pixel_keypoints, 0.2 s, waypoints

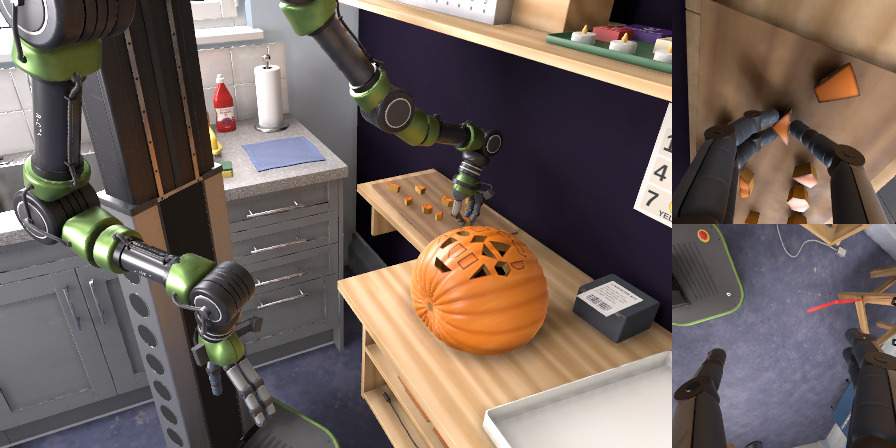R -168 306 873, 23 93 30, 70 6 -71, 126, tips 0 -75 146, 12 74 147, -12 74 147. L 380 -17 1464, 15 79 59, -79 46 -41, 11, tips 0 14 146, 12 -14 147, -12 -14 147. Base. Camera 778, -1 -86 -52

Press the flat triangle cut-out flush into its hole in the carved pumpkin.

R383673500381743500428781500i500500500m500500500 L628439500625493502631487498t500498500i500506500m500503500 B500500500
